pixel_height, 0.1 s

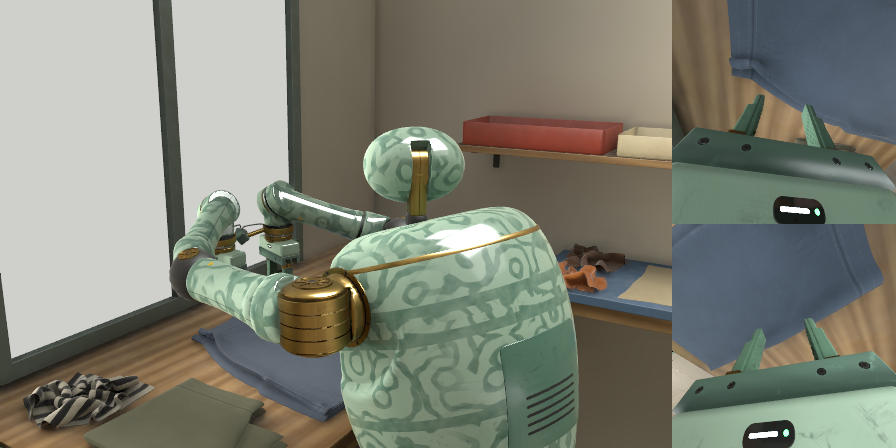R -131 553 1561, 1 100 0, -55 0 84, 56. L -253 560 1502, 1 100 3, 79 1 -62, 53. Base. Camera 685, 0 25 97, 100 1 0

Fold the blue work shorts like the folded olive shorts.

R276285131500488501500 L224301123497517501500 B500500500
